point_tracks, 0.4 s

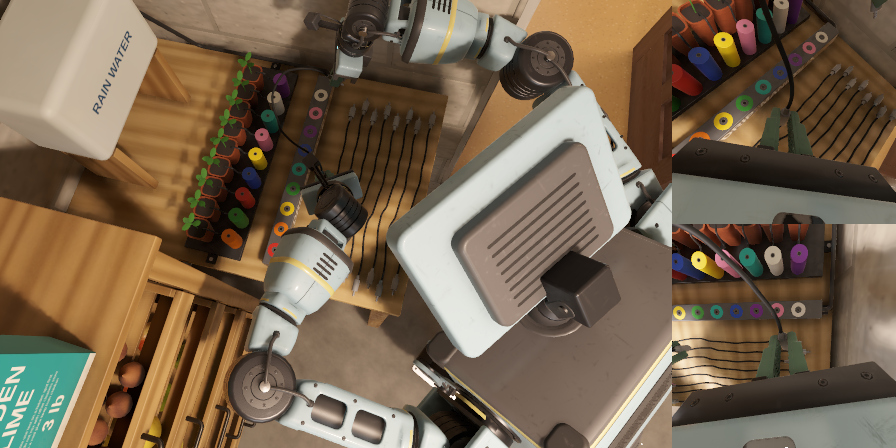R -1 -316 984, -26 24 93, 6 -96 26, 12. L -26 -99 979, -17 -38 91, 94 -33 3, 12. Base. Camera 1030, -5 -26 -96
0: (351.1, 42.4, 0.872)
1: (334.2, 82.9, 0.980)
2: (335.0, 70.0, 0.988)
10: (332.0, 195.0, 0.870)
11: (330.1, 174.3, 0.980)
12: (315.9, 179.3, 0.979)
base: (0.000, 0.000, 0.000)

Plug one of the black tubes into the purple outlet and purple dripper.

0: (330.3, 54.0, 0.921)
1: (293.9, 69.3, 1.009)
2: (297.3, 61.8, 1.014)
10: (326.0, 165.8, 0.914)
11: (315.2, 139.0, 1.007)
12: (306.7, 142.6, 1.006)
